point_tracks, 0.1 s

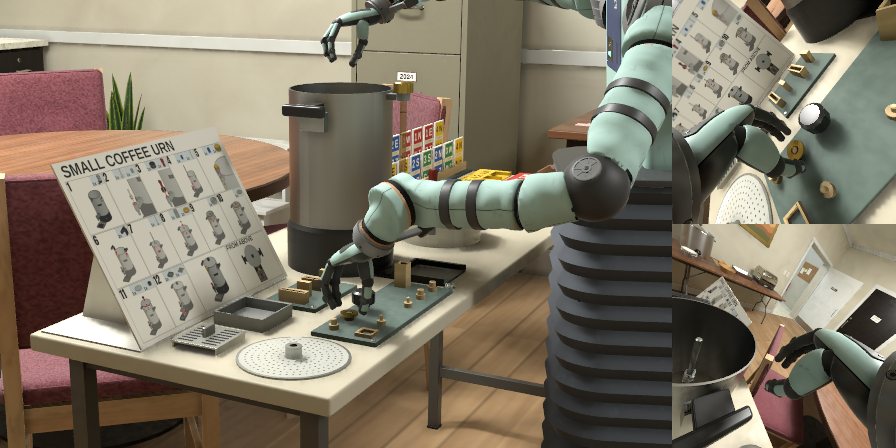R 14 -320 2036, -20 98 -7, -96 -21 -19, 26, tips 13 20 105, 21 58 105, 6 59 105. L 20 125 1642, 0 97 24, 80 15 -58, 39, tips 13 -14 105, 20 -65 106, 6 -66 106. Base. Camera 548, 0 -97 -24
0: (354.6, -2.3, 2.044)
1: (353.5, 60.4, 2.040)
2: (330.5, 54.6, 2.032)
3: (0.013, 0.020, 0.105)
4: (0.021, 0.058, 0.105)
5: (0.006, 0.059, 0.105)
10: (348.7, 228.3, 1.614)
11: (363.6, 306.6, 1.625)
12: (332.9, 299.4, 1.660)
13: (0.013, -0.014, 0.105)
14: (0.020, -0.065, 0.106)
15: (0.006, -0.066, 0.106)
base: (0.000, 0.000, 0.000)

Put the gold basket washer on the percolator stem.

0: (354.5, -2.3, 2.044)
1: (353.4, 60.3, 2.040)
2: (330.6, 54.6, 2.031)
3: (0.013, 0.021, 0.104)
10: (348.5, 235.2, 1.617)
11: (363.5, 313.3, 1.628)
12: (333.0, 306.0, 1.662)
13: (0.013, -0.013, 0.105)
14: (0.020, -0.066, 0.106)
